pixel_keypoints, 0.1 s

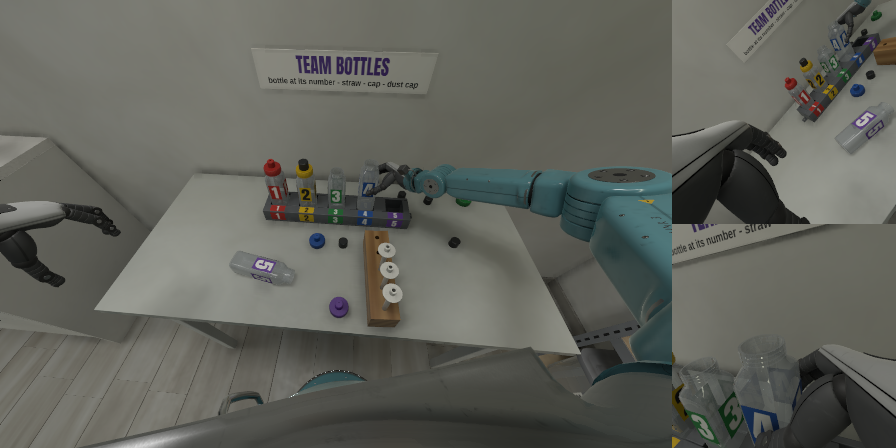R 107 -125 714, -75 36 56, 8 -79 61, 50, tips 14 13 124, 21 78 126, 4 79 126. L -428 49 381, 0 62 79, -26 76 -60, 85, tips 15 3 124, 21 -97 125, 4 -97 125. Base. Camera 622, 0 -62 -78

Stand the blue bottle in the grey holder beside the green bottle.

R564420525531456530531438516t501525495i500485498m500490498 L167469500220581505275508496t500500500i500500500m500499500 B500500500
